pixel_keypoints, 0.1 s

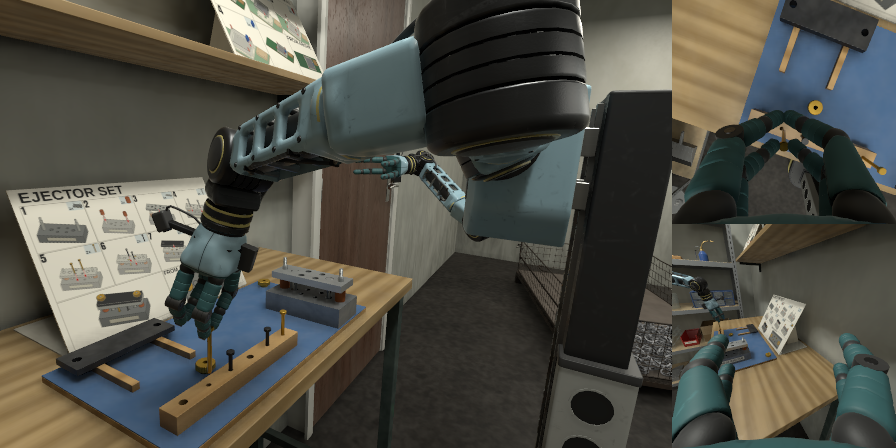R 105 -170 1174, -83 15 -54, -56 -22 80, 112, tips 19 -66 131, 19 66 131, -19 66 131, -19 -66 131. L -184 126 511, -33 91 24, 16 -19 97, 0, tips 19 6 130, 19 -7 130, -19 -12 131, -19 12 131. Base. Camera 1226, 4 -98 -20

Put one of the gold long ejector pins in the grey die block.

R562412500 L401478561383590561376598564t500498499i500503499m500506498r500494498 B500500500
